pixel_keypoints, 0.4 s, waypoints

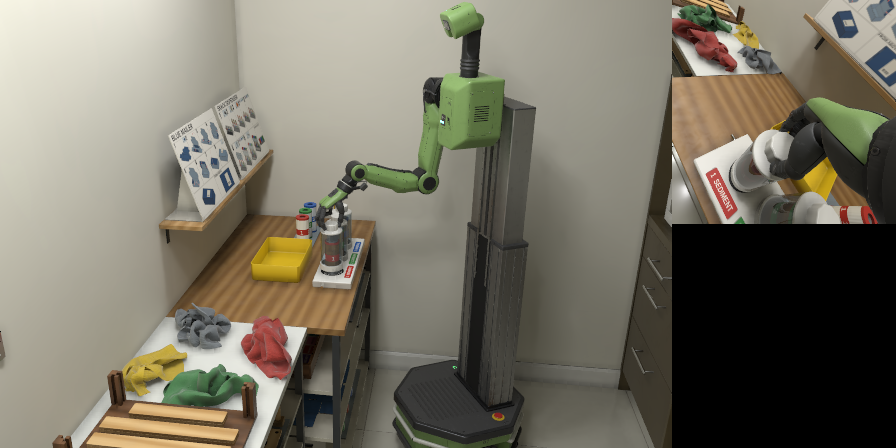R -17 5 2513, 1 93 37, -94 13 -32, 41, tips 16 19 124, 24 75 125, 6 75 125, -10 40 61. Base. Camera 1141, -1 -93 -37

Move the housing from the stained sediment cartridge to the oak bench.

R494452499500497498489499500t503534489i498480495m500482494r500501496 B500500500
